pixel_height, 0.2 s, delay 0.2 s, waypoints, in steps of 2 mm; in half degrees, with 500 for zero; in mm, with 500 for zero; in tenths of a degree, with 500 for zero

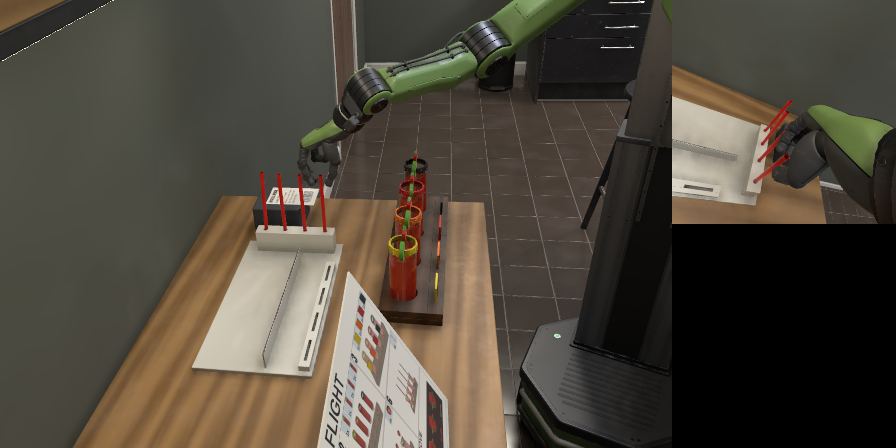R -69 615 1116, -2 100 -5, -91 0 41, 21, tips 15 29 124, 24 65 125, 6 65 125, -10 40 66. Base. Camera 1644, -3 55 84, 100 6 0

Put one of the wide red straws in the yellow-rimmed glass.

R320178514500499500487t500507500i500492500m500492500r500500500 B501500500
